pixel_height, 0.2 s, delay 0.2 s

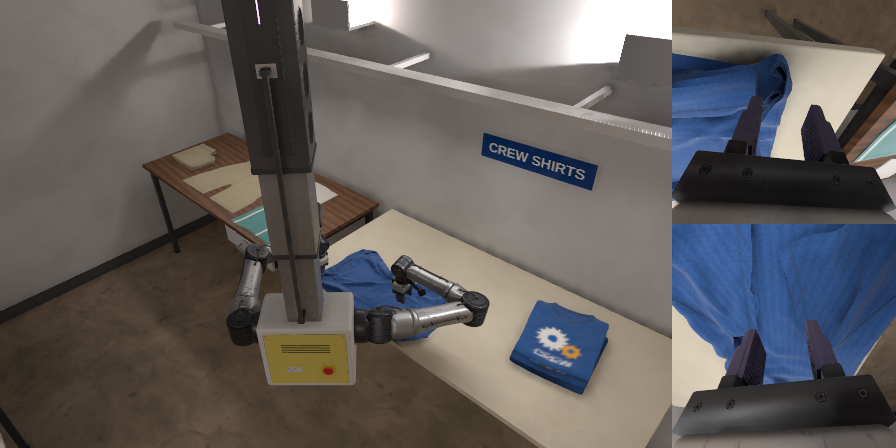R 196 1430 1564, 6 99 10, -62 11 -78, 45. L -188 1463 1823, -15 97 18, -64 -24 73, 44. Base. Camera 1529, -4 55 83, 100 7 0

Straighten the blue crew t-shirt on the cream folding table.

R406299094496507500500 L316267066 B500500500
